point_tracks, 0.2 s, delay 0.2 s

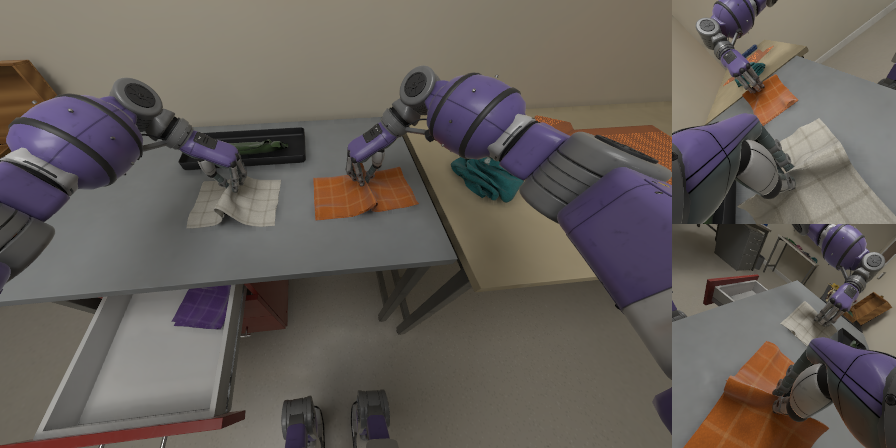R 68 -112 570, 0 57 82, -98 16 -11, 0, tips 15 36 125, 22 50 126, 5 52 126, -13 47 121. L -257 -95 559, 0 57 82, -100 7 -4, 0, tips 15 -35 125, 22 -51 126, 4 -51 126, -13 -48 122. Base. Head -5 55. Camera 1260, 0 -58 -82
0: (367.2, 136.9, 0.472)
1: (365.5, 178.2, 0.571)
2: (357.9, 179.4, 0.569)
3: (0.015, 0.036, 0.125)
4: (0.022, 0.050, 0.126)
5: (0.005, 0.052, 0.126)
6: (-0.013, 0.047, 0.121)
10: (209.9, 143.5, 0.461)
11: (227.9, 185.2, 0.559)
12: (236.2, 184.8, 0.560)
13: (0.015, -0.035, 0.125)
14: (0.022, -0.051, 0.126)
15: (0.004, -0.051, 0.126)
16: (-0.013, -0.048, 0.122)
base: (0.000, 0.000, 0.000)
head: (-0.086, 0.958)

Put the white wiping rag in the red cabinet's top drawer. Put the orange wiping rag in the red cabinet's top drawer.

0: (368.4, 127.3, 0.454)
1: (366.5, 171.7, 0.553)
2: (358.6, 172.9, 0.551)
3: (0.019, 0.069, 0.109)
4: (0.019, 0.031, 0.117)
5: (0.005, 0.043, 0.121)
6: (-0.013, 0.048, 0.121)
10: (204.8, 133.5, 0.442)
11: (224.4, 178.5, 0.540)
12: (232.9, 178.0, 0.541)
13: (0.018, -0.067, 0.110)
14: (0.019, -0.033, 0.117)
15: (0.005, -0.042, 0.120)
16: (-0.013, -0.047, 0.122)
